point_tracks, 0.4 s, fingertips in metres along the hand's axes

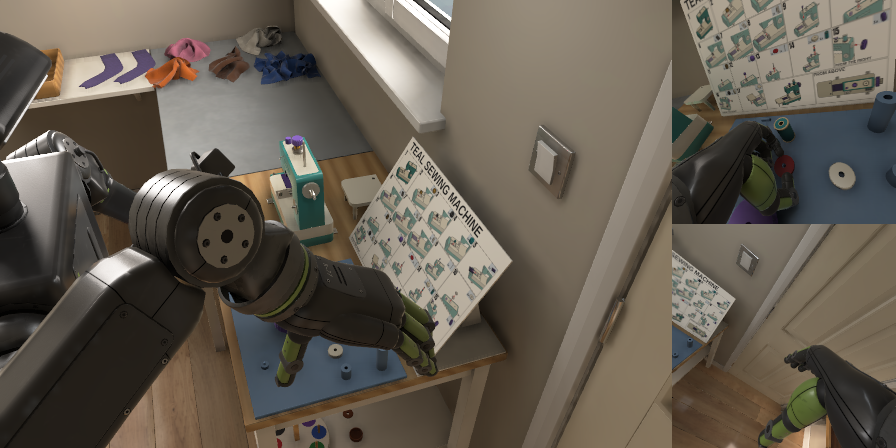R 12 120 509, 1 76 64, 96 -20 22, 96, tips 15 -12 123, 21 106 124, 4 106 125, -13 107 122, -28 104 102. L -20 203 1181, 20 85 48, -68 47 -56, 15, tips 17 -25 107, 17 -66 108, 6 -44 67, -9 -40 59, -21 -40 54. Base. Camera 930, -1 -77 -64
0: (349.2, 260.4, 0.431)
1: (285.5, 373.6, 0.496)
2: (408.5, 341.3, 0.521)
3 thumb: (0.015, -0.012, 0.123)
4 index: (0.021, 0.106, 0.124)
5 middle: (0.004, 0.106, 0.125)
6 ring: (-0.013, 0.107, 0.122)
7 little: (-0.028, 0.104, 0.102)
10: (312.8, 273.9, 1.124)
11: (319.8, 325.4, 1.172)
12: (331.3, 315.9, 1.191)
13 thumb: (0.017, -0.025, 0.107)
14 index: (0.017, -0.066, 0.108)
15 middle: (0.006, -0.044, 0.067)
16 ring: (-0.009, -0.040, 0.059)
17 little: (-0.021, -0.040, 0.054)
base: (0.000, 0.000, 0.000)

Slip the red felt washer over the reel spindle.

0: (349.6, 260.9, 0.431)
1: (285.9, 374.1, 0.496)
2: (409.0, 341.8, 0.521)
10: (311.7, 251.1, 1.105)
11: (320.3, 302.8, 1.156)
12: (327.5, 297.7, 1.167)
13 thumb: (0.018, -0.035, 0.103)
14 index: (0.019, -0.055, 0.103)
15 middle: (0.006, -0.044, 0.063)
16 ring: (-0.010, -0.041, 0.057)
17 little: (-0.021, -0.040, 0.052)
